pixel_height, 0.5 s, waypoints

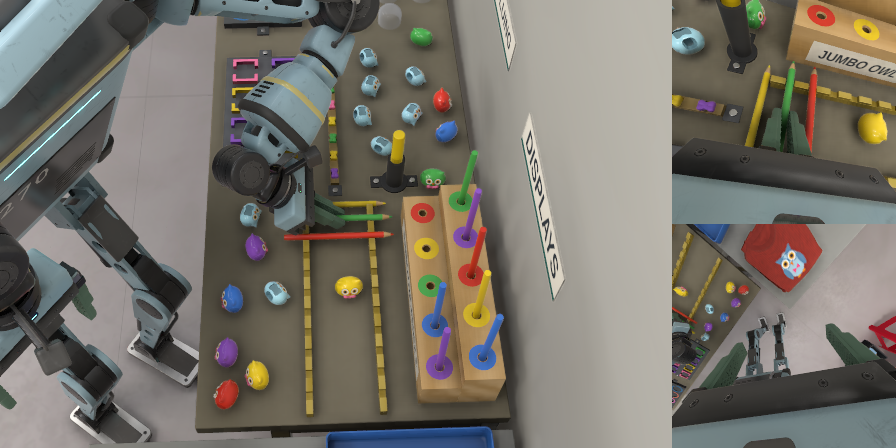R -301 809 341, 0 100 0, -56 0 -83, 110. L 6 1185 744, 71 70 3, 4 0 -100, 10. Camera 1206, 0 85 53, 100 0 0

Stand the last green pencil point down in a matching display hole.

R045351397500500500500 L338206064532531502498
